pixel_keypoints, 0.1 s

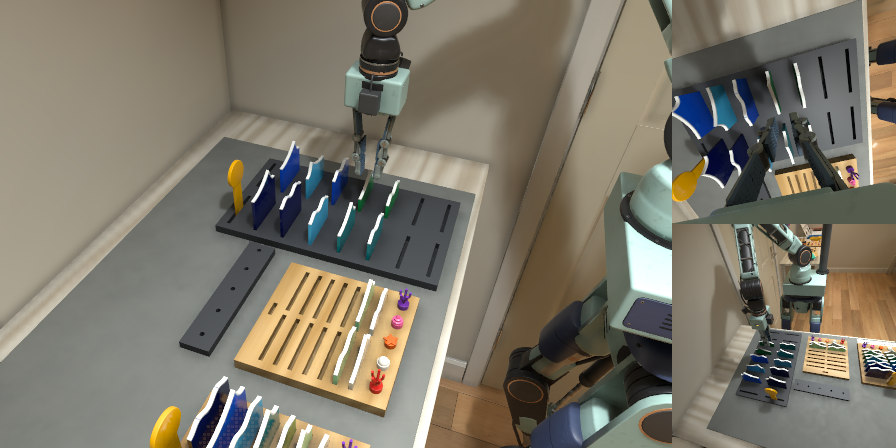R 62 -109 980, -4 76 65, 94 24 -23, 22. Base. Camera 688, 4 -76 -65

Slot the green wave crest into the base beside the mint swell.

R537319536520401533542408534
